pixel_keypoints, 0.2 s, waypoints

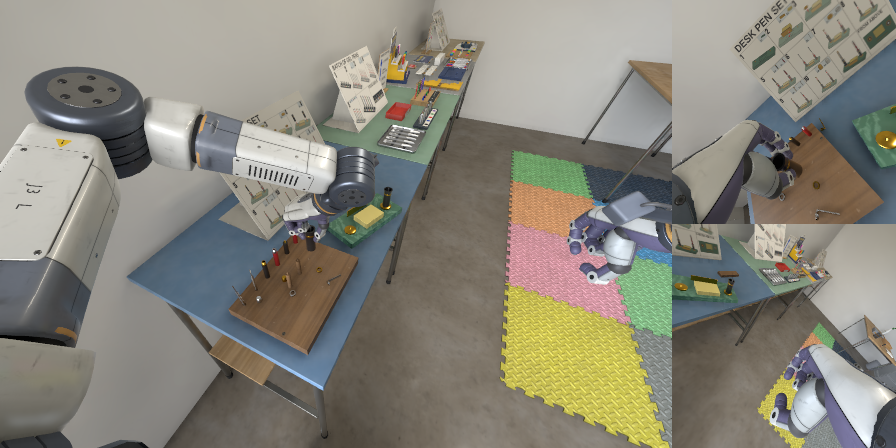R 380 62 427, 0 72 69, 20 -68 71, 11, tips 18 28 107, 18 66 108, 6 43 74, -10 40 66, -21 39 59. L -55 23 604, 0 73 69, 85 37 -39, 14, tips 15 -33 124, 23 -60 125, 6 -62 125, -10 -43 56, -22 -42 51. Head 12 44. Camera 1352, 0 -72 -69

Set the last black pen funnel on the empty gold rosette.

R799469500745571496735545504t500500500i500500500m500500500r500500500l501500500 L488432561493497558486493549t502484494i499508497m500509496r500500500l501501501 E501500
